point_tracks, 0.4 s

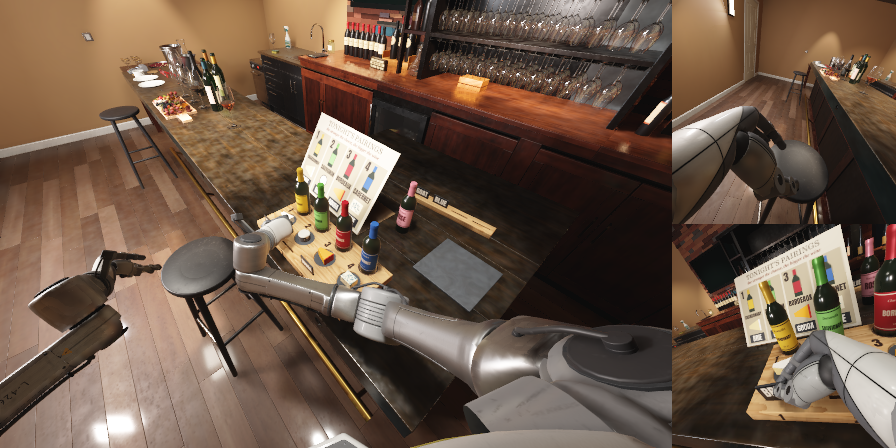R -212 -4 822, -45 -8 89, 84 -37 39, 0, tips 17 43 134, 18 58 135, 7 48 68, -11 47 60. L -512 104 678, 30 6 95, 90 31 -31, 29, tips 13 -19 134, 17 -83 136, 7 -47 80, -11 -44 72. Base. Head -18 44. Camera 633, 0 -72 -69
0: (279.8, 224.7, 0.715)
1: (267.8, 222.8, 0.818)
2: (273.5, 220.6, 0.826)
3: (0.017, 0.043, 0.134)
4: (0.018, 0.058, 0.135)
5: (0.007, 0.048, 0.068)
6: (-0.011, 0.047, 0.060)
10: (92.2, 265.7, 0.564)
11: (152.6, 264.5, 0.671)
12: (140.5, 258.0, 0.686)
13: (0.013, -0.019, 0.134)
14: (0.017, -0.083, 0.136)
15: (0.007, -0.047, 0.080)
16: (-0.011, -0.044, 0.072)
base: (0.000, 0.000, 0.000)
head: (-0.320, 0.763)

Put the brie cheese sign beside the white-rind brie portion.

0: (281.2, 227.8, 0.718)
1: (268.2, 223.7, 0.819)
2: (273.9, 221.5, 0.827)
3: (0.017, 0.053, 0.130)
4: (0.019, 0.048, 0.132)
6: (-0.011, 0.046, 0.060)
10: (92.3, 265.6, 0.564)
11: (152.7, 264.4, 0.671)
12: (140.5, 257.9, 0.686)
